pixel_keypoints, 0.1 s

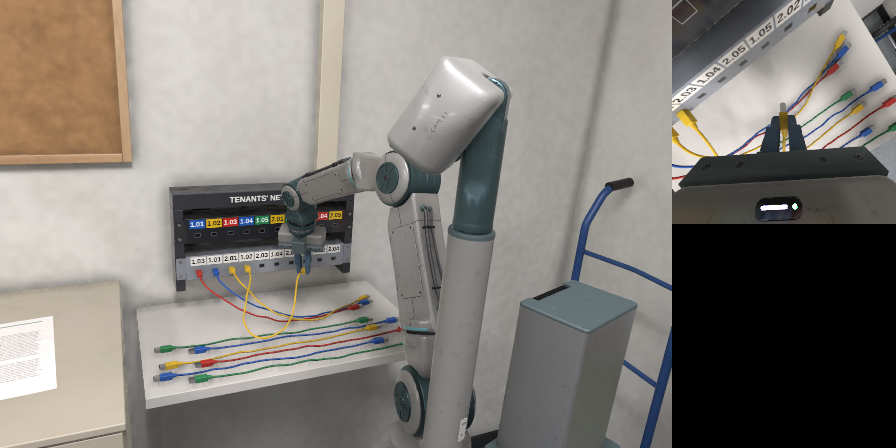R -83 114 1347, 0 83 56, 99 9 -13, 11. Base. Camera 660, 5 -95 -30

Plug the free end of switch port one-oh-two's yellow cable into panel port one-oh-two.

R454498493452557489460556494 B500500500
